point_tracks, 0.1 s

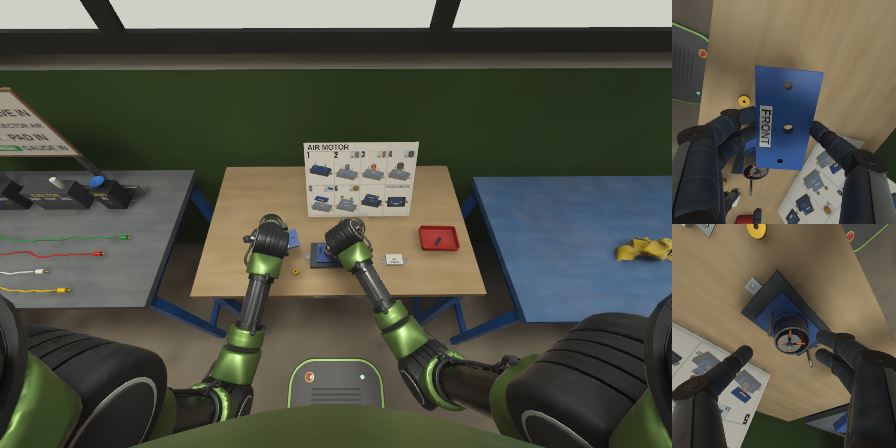R 23 67 895, -18 37 91, -62 67 -40, 69, tips 0 -44 145, 12 43 147, -12 42 146. L -185 57 867, -4 34 94, -28 -91 32, 53, tips 0 35 145, 12 -35 146, -12 -35 146. Base. Head 0 58. Camera 927, 0 -53 -85
0: (350.3, 230.9, 0.786)
1: (349.8, 233.8, 0.913)
2: (333.6, 252.4, 0.878)
3: (0.000, -0.044, 0.145)
4: (0.012, 0.043, 0.147)
5: (-0.012, 0.042, 0.146)
10: (271.7, 228.8, 0.755)
11: (276.1, 230.3, 0.879)
12: (281.0, 250.9, 0.856)
13: (0.000, 0.035, 0.145)
14: (0.012, -0.035, 0.146)
15: (-0.012, -0.035, 0.146)
base: (0.000, 0.000, 0.000)
head: (-0.001, 1.014)

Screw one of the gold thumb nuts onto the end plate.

0: (364.0, 236.6, 0.787)
1: (363.2, 240.6, 0.913)
2: (351.1, 261.9, 0.874)
5: (-0.012, 0.043, 0.147)
10: (296.9, 224.2, 0.769)
11: (299.8, 231.2, 0.890)
12: (302.0, 247.5, 0.866)
13: (0.000, 0.015, 0.140)
14: (0.012, -0.015, 0.141)
15: (-0.012, -0.017, 0.143)
